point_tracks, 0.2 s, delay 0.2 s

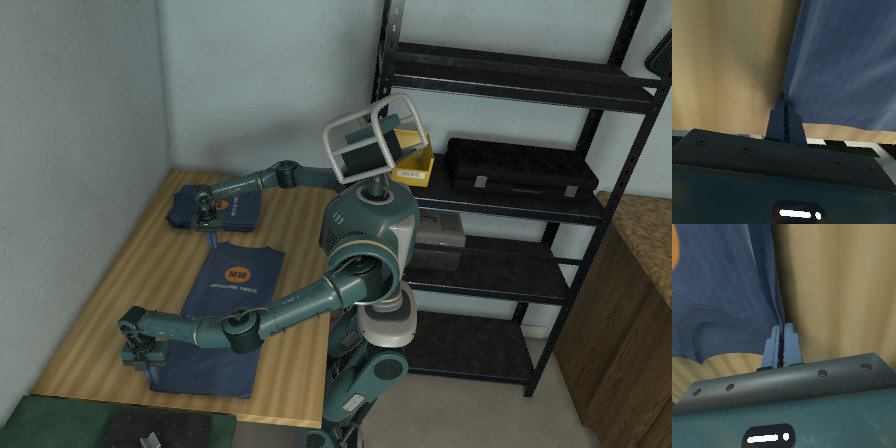R -444 76 1984, 5 84 55, -100 1 8, 4. L -488 415 1468, 4 83 55, 100 -1 -6, 3. Base. Camera 2025, 9 -83 -55
0: (206.6, 216.0, 1.918)
1: (215.8, 243.9, 1.983)
2: (209.3, 243.9, 1.985)
10: (142.5, 345.8, 1.401)
11: (157.4, 377.5, 1.467)
12: (148.9, 377.4, 1.468)
base: (0.000, 0.000, 0.000)

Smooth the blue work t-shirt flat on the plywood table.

0: (206.2, 215.7, 1.918)
1: (217.4, 243.8, 1.983)
2: (202.7, 243.1, 1.985)
10: (141.9, 345.4, 1.401)
11: (159.6, 377.5, 1.467)
12: (139.7, 376.4, 1.468)
